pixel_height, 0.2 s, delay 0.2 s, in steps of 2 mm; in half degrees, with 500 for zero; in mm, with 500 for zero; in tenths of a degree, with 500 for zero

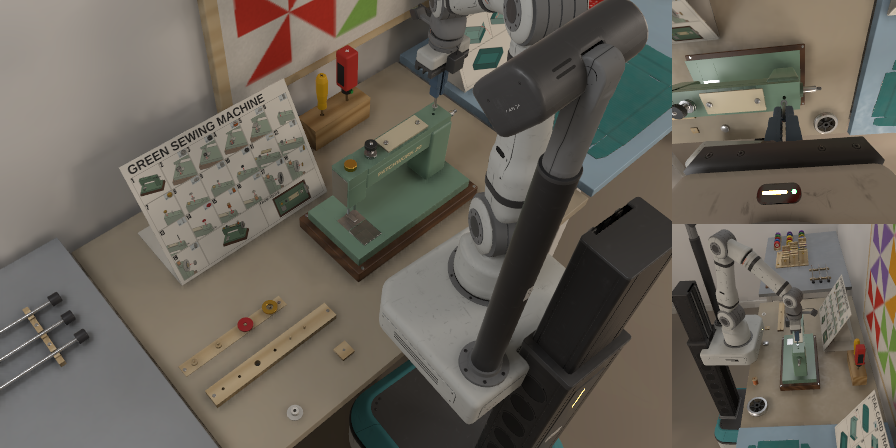R 220 993 1125, 0 100 -1, 75 1 66, 4. Base. Camera 2079, 0 79 61, 100 0 0

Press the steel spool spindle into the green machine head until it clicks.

R436091539500500500496 B500500500
